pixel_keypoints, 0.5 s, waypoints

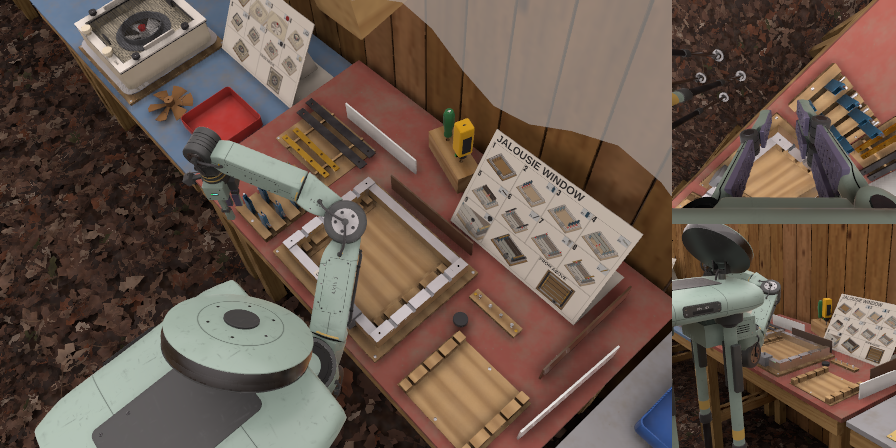R -268 -42 1629, 13 53 84, 9 -85 52, 30. Base. Camera 1520, -12 -52 -85

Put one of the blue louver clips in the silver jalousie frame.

R389403547396455546408431543
